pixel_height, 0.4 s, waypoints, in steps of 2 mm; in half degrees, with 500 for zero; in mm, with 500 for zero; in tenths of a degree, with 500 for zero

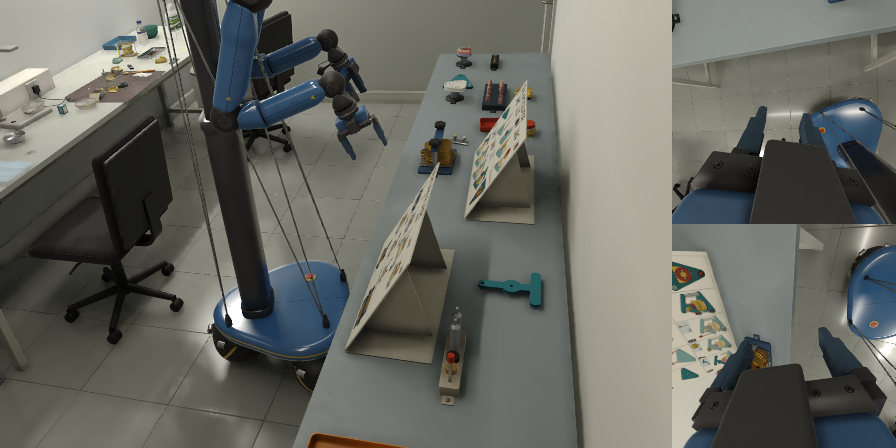R 25 805 1657, 40 92 0, -92 40 5, 94. L 11 804 2100, 42 91 2, -49 24 -84, 48. Base. Camera 1823, -5 54 84, 100 9 0

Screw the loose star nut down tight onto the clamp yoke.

R365147509498497498500 L358093510 B500500500
